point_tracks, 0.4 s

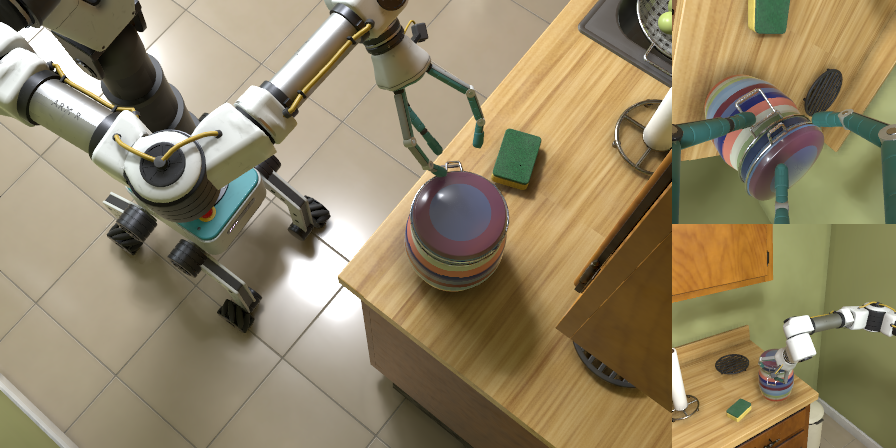R 177 -108 1272, 51 73 46, 42 25 -87, 67, tips 0 -41 200, 35 20 200, -35 17 200. Camera 1375, -7 -34 -94
0: (413.8, 89.4, 1.217)
1: (435.5, 147.3, 1.310)
2: (466.4, 157.4, 1.234)
3: (0.000, -0.041, 0.200)
4: (0.035, 0.020, 0.200)
5: (-0.035, 0.017, 0.200)

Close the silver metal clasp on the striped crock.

0: (395.2, 82.4, 1.268)
1: (412.9, 136.0, 1.367)
2: (443.5, 148.6, 1.294)
3: (0.000, -0.040, 0.199)
5: (-0.035, 0.020, 0.200)
